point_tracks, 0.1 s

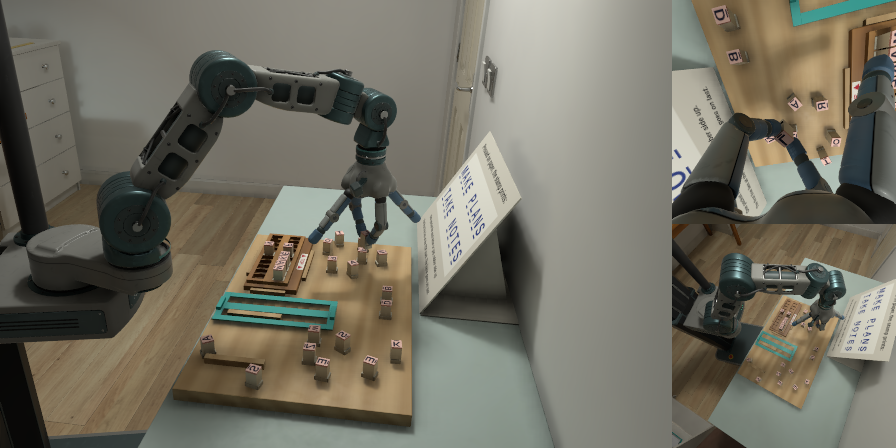R 64 19 1164, -2 90 43, -45 -39 80, 16, tips 0 -18 157, 121 0 141, 0 17 157, -121 0 141. Base. Camera 635, 3 -90 -43
0: (368.6, 178.1, 1.112)
1: (370.1, 235.6, 1.149)
2: (361.4, 228.5, 1.178)
3: (0.000, -0.018, 0.157)
4: (0.121, 0.000, 0.141)
5: (0.000, 0.017, 0.157)
6: (-0.121, 0.000, 0.141)
base: (0.000, 0.000, 0.000)

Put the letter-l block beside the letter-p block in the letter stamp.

0: (352.7, 176.1, 1.120)
1: (350.6, 233.2, 1.157)
2: (349.5, 226.3, 1.186)
3: (0.000, -0.017, 0.157)
5: (0.000, 0.015, 0.156)
